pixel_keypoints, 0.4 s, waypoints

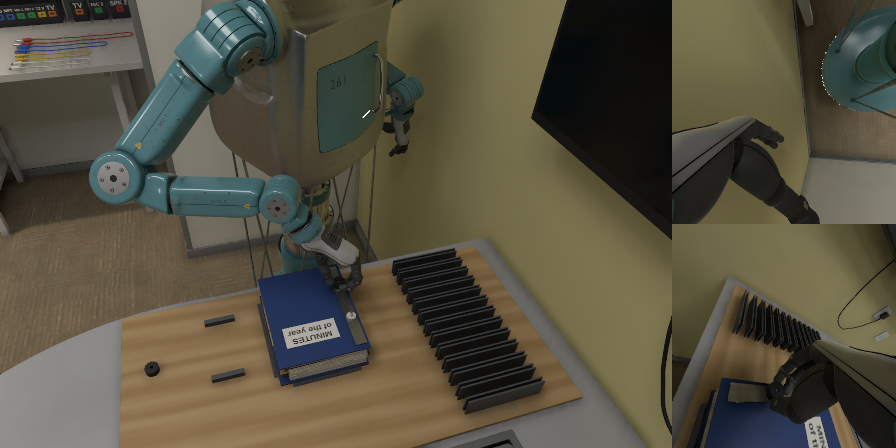R 5 114 1011, -2 75 66, 96 19 -20, 13, tips 12 33 123, 24 64 125, 5 59 123. L 136 -255 1521, -54 3 84, -64 -67 -39, 96, tips 15 12 123, 21 -106 124, 4 -106 125. Base. Camera 1592, 2 -75 -66

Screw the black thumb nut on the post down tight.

R504514504492578505511583504t500499500i500502500m500502500 L571360500532350500556392500 B500500500
